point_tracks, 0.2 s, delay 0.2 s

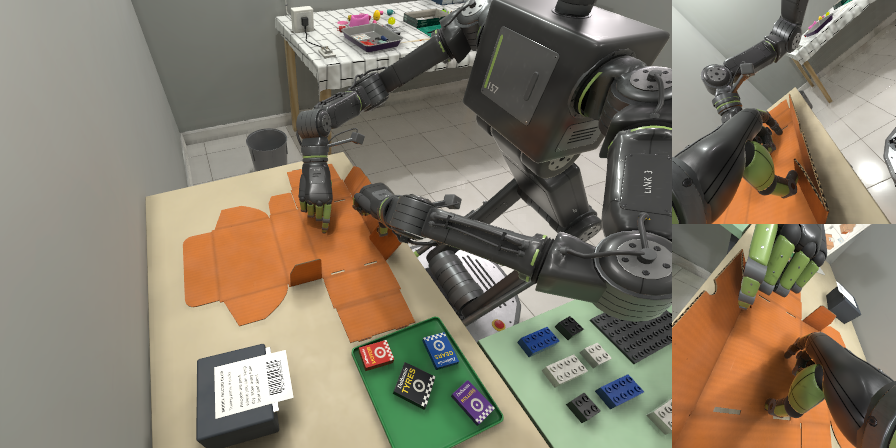R -32 -19 868, -2 69 72, 7 72 -69, 48, tips 16 3 124, 15 89 124, 6 44 74, -10 40 66, -21 39 59. L 88 -18 803, -11 45 89, 33 86 -39, 41, tips 14 -9 117, 15 -86 118, 6 -44 74, -10 -40 66, -22 -39 60. Base. Camera 1415, 1 -69 -73
0: (322.0, 177.9, 0.781)
1: (321.7, 206.1, 0.891)
2: (323.1, 225.4, 0.845)
3: (0.016, 0.003, 0.124)
4: (0.015, 0.089, 0.124)
5: (0.006, 0.044, 0.074)
6: (-0.010, 0.040, 0.066)
7: (-0.021, 0.039, 0.059)
10: (385.6, 187.2, 0.696)
11: (378.0, 226.4, 0.791)
12: (368.3, 204.2, 0.815)
13: (0.014, -0.009, 0.117)
14: (0.015, -0.086, 0.118)
15: (0.006, -0.044, 0.074)
16: (-0.010, -0.040, 0.066)
17: (-0.022, -0.039, 0.060)
base: (0.000, 0.000, 0.000)

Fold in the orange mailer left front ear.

0: (322.9, 183.3, 0.795)
1: (323.0, 212.4, 0.901)
2: (324.2, 227.4, 0.864)
3: (0.015, 0.015, 0.124)
4: (0.017, 0.083, 0.125)
10: (387.1, 187.8, 0.703)
11: (379.5, 226.7, 0.798)
12: (369.7, 204.3, 0.821)
13: (0.015, -0.008, 0.117)
16: (-0.010, -0.041, 0.066)
17: (-0.021, -0.039, 0.060)
